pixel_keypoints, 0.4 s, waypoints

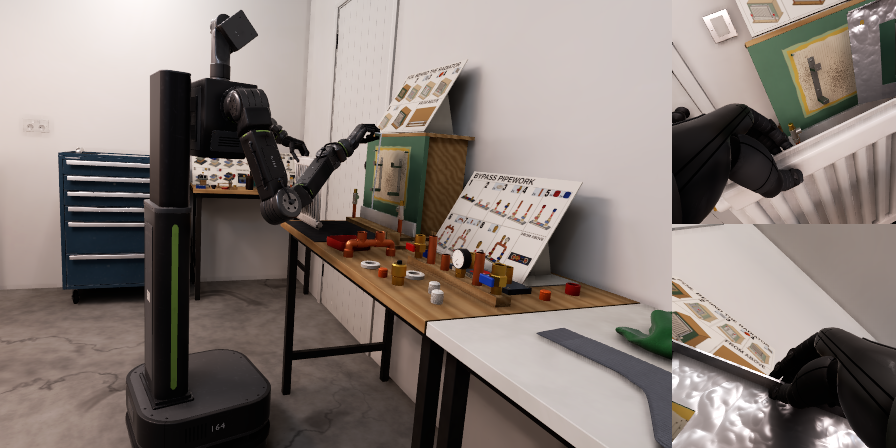R 142 -308 1555, 91 4 40, 13 -97 -19, 0, tips 13 34 105, 20 46 106, 6 47 105, -8 34 55, -18 33 49. L -146 -273 1879, 29 94 -16, -92 23 -31, 17, tips 13 -24 104, 18 -55 105, 4 -54 105, -11 -53 102, -23 -53 92. Base. Camera 1078, 7 -99 -16

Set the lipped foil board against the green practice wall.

R518354546541363564541358565t500504499i500498499m500499499r500500500l500500500 L457363500463403501467401499t501477491i499510497m500506497r500503499l502503499 B500500500
